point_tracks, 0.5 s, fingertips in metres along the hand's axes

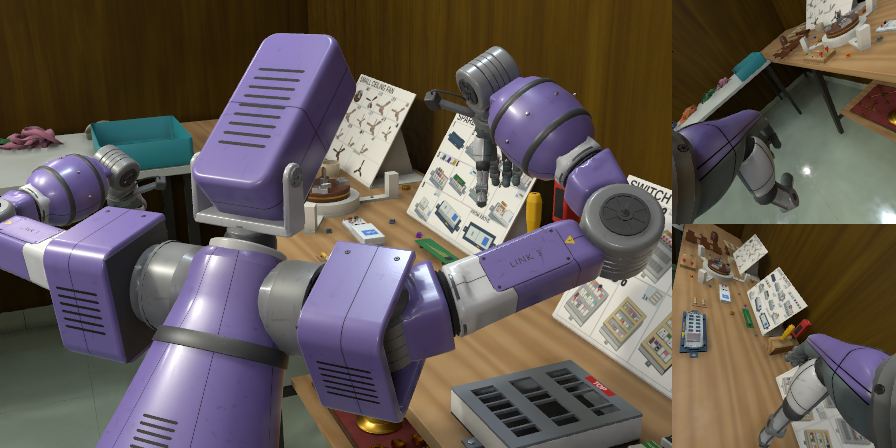R 248 -56 1287, 3 94 34, 41 -32 85, 96, tips 15 -12 123, 21 106 124, 4 106 125, -13 107 122. L -409 43 1678, 3 94 34, 15 33 -93, 26, tips 16 -19 107, 16 -75 108, 6 -43 74, -10 -40 66. Base. Camera 696, -3 -94 -34
0: (492.8, 114.2, 1.247)
1: (480.7, 198.8, 1.238)
2: (498.6, 178.4, 1.337)
3 thumb: (0.015, -0.012, 0.123)
4 index: (0.021, 0.106, 0.124)
5 middle: (0.004, 0.106, 0.125)
6 ring: (-0.013, 0.107, 0.122)
10: (132.0, 188.5, 1.637)
11: (138.0, 247.4, 1.656)
12: (139.7, 239.7, 1.699)
13 thumb: (0.016, -0.019, 0.107)
14 index: (0.016, -0.075, 0.108)
15 middle: (0.006, -0.043, 0.074)
16 ring: (-0.010, -0.040, 0.066)
base: (0.000, 0.000, 0.000)

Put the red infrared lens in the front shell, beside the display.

0: (492.9, 114.3, 1.247)
1: (480.8, 198.8, 1.238)
2: (498.8, 178.5, 1.337)
10: (76.5, 185.9, 1.656)
11: (82.5, 244.2, 1.674)
12: (86.6, 236.5, 1.718)
15 middle: (0.006, -0.044, 0.074)
16 ring: (-0.010, -0.040, 0.065)
